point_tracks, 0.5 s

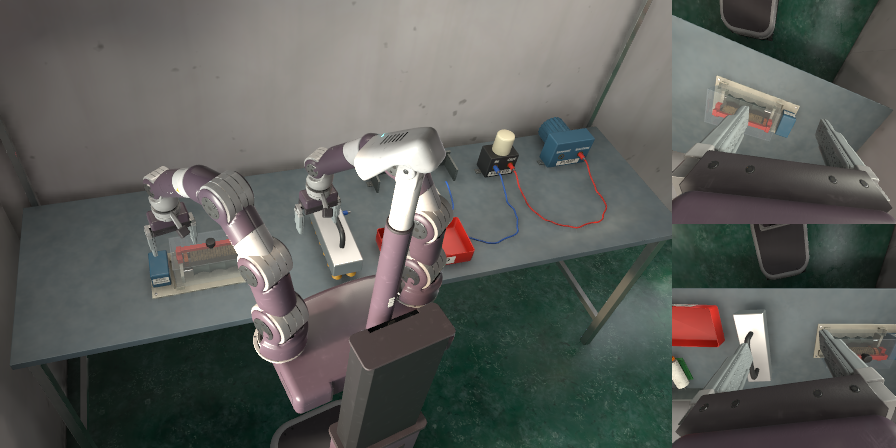R -53 -4 1658, -6 66 75, -89 29 -34, 94. L -427 52 1565, -6 66 74, -89 29 -34, 94. Base. Camera 2411, 7 -66 -75
0: (317.7, 191.2, 1.568)
1: (334.2, 215.6, 1.677)
2: (297.3, 227.5, 1.638)
10: (166.4, 211.9, 1.476)
11: (151.6, 249.5, 1.546)
12: (194.2, 236.2, 1.584)
base: (0.000, 0.000, 0.000)

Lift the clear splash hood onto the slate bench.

0: (317.5, 190.8, 1.570)
1: (334.0, 215.2, 1.678)
2: (297.1, 227.2, 1.640)
10: (166.3, 211.5, 1.477)
11: (151.5, 249.1, 1.547)
12: (194.1, 235.9, 1.586)
base: (0.131, -0.015, 0.045)
